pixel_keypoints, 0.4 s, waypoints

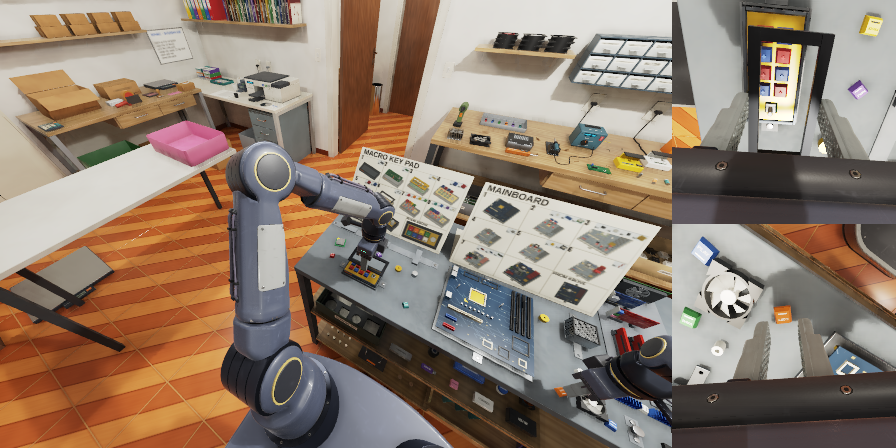R 558 383 517, 0 70 71, -99 7 -7, 24. L 108 116 740, 0 69 72, 52 -62 59, 60. Base. Camera 694, 0 -70 -71

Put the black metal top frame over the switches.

R787730500 L530525521531548514521571521 B500500500
